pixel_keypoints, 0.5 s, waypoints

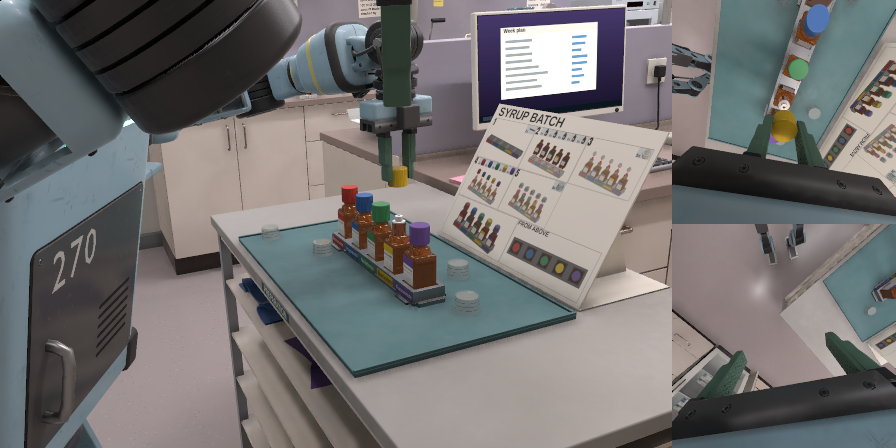R 52 -120 543, 5 95 31, 9 -31 95, 110. L 102 -86 1060, 5 95 30, 88 -19 44, 31. Base. Camera 457, -5 -95 -31

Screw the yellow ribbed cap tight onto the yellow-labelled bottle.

R557101499 L559329505571435503551441508 B500500500
